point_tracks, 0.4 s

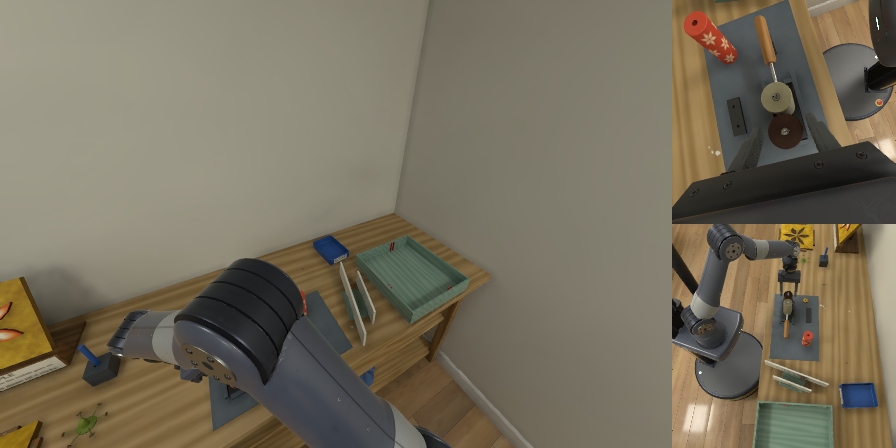R -267 337 561, 40 61 68, 50 47 -73, 62. Base. Camera 1529, 0 -84 -55
0: (187.6, 346.2, 0.479)
1: (225.9, 343.5, 0.591)
2: (231.0, 373.5, 0.531)
base: (0.000, 0.000, 0.000)

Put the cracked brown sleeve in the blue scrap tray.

0: (189.9, 352.4, 0.491)
1: (229.1, 352.2, 0.592)
2: (232.6, 371.8, 0.553)
